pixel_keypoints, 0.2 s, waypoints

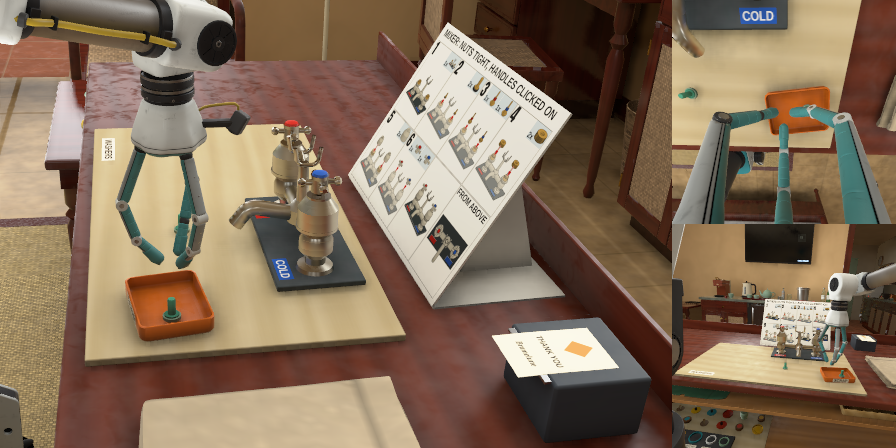R -201 37 1110, -6 89 46, -28 43 -86, 20, tips 0 -16 200, 14 8 200, -15 8 200. Base. Camera 626, 6 -89 -45

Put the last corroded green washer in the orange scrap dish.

R338370547348488545333510543t500500500i500500500m501500500 B500500500
